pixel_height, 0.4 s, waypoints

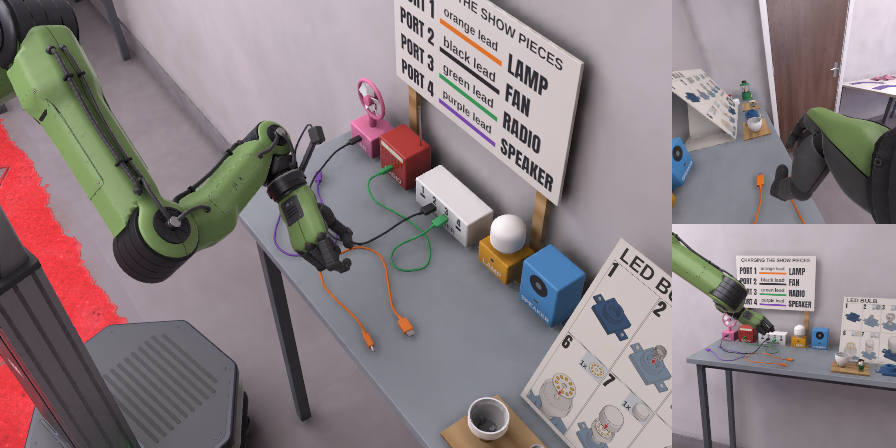R -58 992 828, 63 76 -17, -6 -17 -98, 17, tips 17 25 106, 17 69 108, 6 44 74, -10 41 66. Base. Camera 1127, -6 74 67, 100 8 0

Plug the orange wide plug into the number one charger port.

R380290063514551505499t500500500i500500500m500500500r500500499 B500500500
